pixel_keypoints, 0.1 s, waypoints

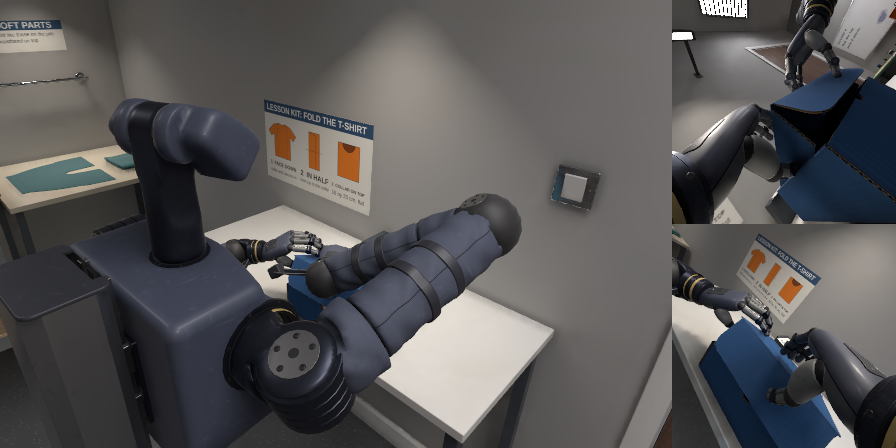R -10 123 1046, 6 56 82, 14 -82 55, 60, tips 16 8 125, 21 83 126, 4 84 125, -13 84 122, -27 86 110. L -57 99 1179, 90 37 23, -42 60 68, 55, tips 13 -15 124, 21 -85 125, 4 -84 125, -13 -80 122, -28 -82 109. Base. Camera 1549, 1 -90 -44

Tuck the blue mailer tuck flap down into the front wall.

R493547498495598510498560498t499512499i500494500m500497500r500497500l500496500 L436531502472569504484543499t503509500i500500500m500498500r500494500l500494500 B500500501
